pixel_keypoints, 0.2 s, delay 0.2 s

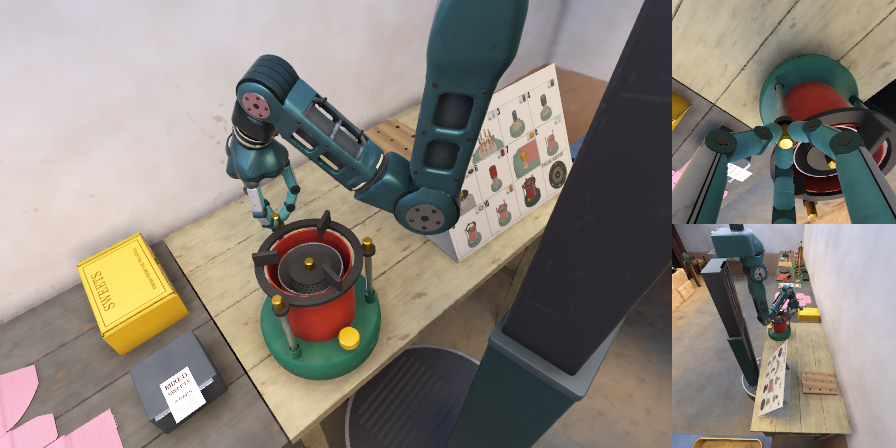R -108 -15 683, 14 77 62, 77 31 -56, 9, tips 0 -11 152, 11 7 153, -12 7 153. Base. Camera 707, -9 -69 -72

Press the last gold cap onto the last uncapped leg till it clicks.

R422407519426486535454504499t500538468i454473447m548473443 B500500500
